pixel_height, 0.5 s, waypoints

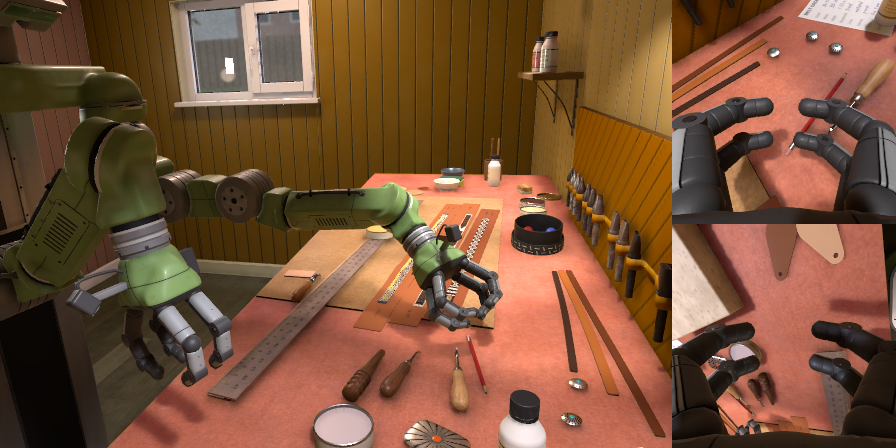R -182 319 488, 23 97 -12, -76 26 59, 49, tips 18 -33 132, 18 32 132, -18 32 132, -18 -33 132. L 218 384 710, 49 58 -65, -84 11 -53, 21, tips 19 20 131, 18 -17 131, -18 -18 131, -18 17 131. Camera 433, -1 29 96, 100 4 0

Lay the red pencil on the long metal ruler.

R187373114500500500501t500500500i500500500m500500500r500500500 L477323046497515500498t500498500i500500500m500501500r500500500
